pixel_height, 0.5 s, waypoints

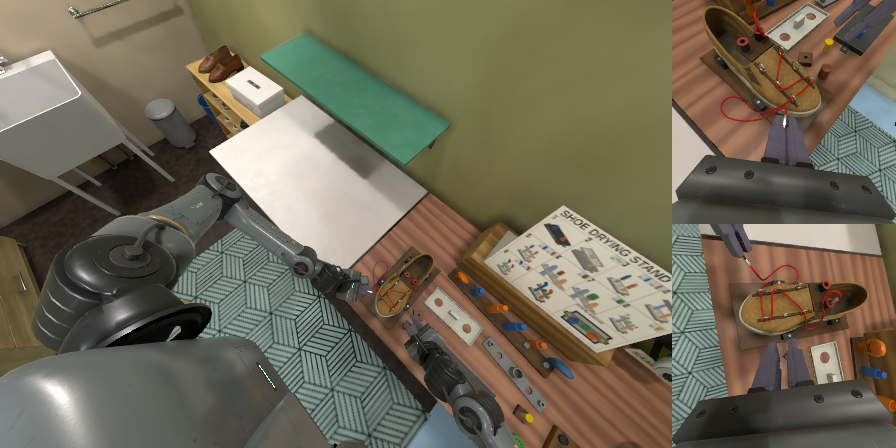R 244 783 5, -2 82 57, 68 -41 61, 14. L 107 815 109, 67 73 -8, -22 9 -97, 5. Base. Camera 922, 0 91 41, 100 0 0

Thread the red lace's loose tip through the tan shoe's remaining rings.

R410323131498501499500 L373293108503540503495 B500500500
